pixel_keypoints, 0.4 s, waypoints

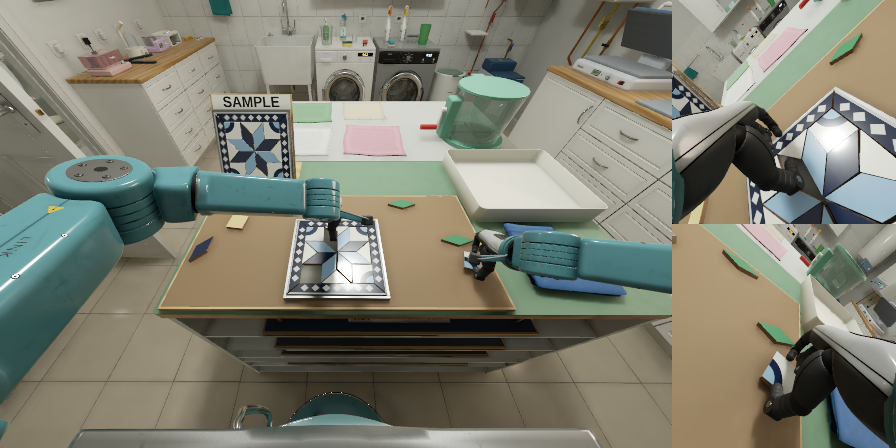R 345 97 561, 0 66 75, 31 -72 62, 26, tips 17 19 107, 16 76 108, 6 43 65. L -4 11 608, 2 66 75, -2 75 -66, 25, tips 17 -20 107, 17 -76 108, 7 -44 67. Base. Head 0 49. Camera 510, 0 -66 -75

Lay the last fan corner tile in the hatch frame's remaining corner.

R649501456625558471623542456t500511497i502488496m500500498 L466456482468514489474499478t500500500i500502500m500500507 B500500500 E499500
